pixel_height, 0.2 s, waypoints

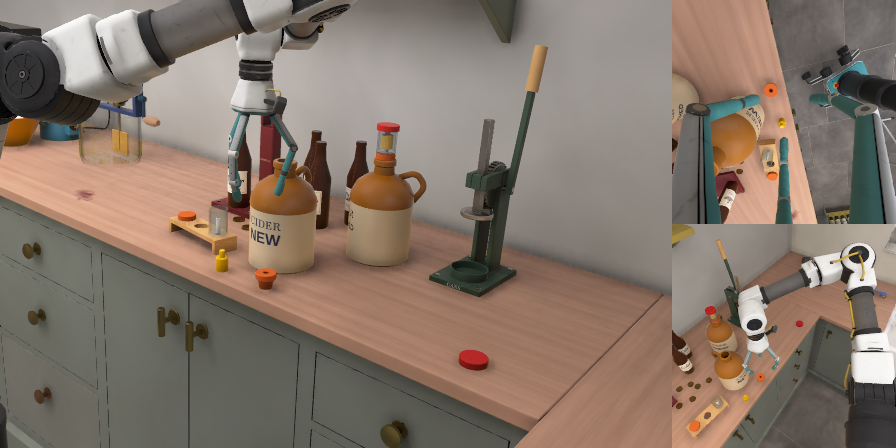R -131 390 1301, -1 100 -1, -99 -1 -14, 86, tips 0 -48 200, 43 25 200, -43 25 200. Camera 598, 2 33 95, 100 -7 0

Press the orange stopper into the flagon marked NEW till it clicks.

R260221139501491499480t500510500i490494500m510494500
